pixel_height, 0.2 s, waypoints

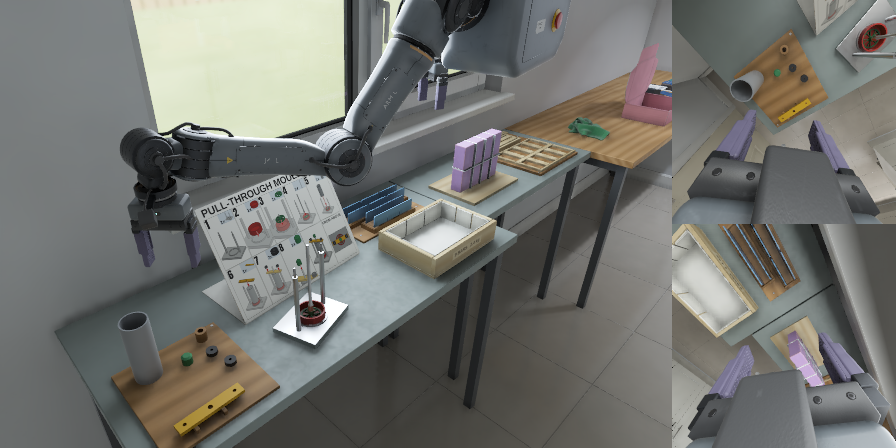R 290 445 1514, 0 100 0, -36 0 93, 94. L -313 504 744, 0 100 0, 100 0 -5, 76. Base. Camera 799, -1 51 86, 100 2 0

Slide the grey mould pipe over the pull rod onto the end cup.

R430100354500500500500 L146251312500489500500
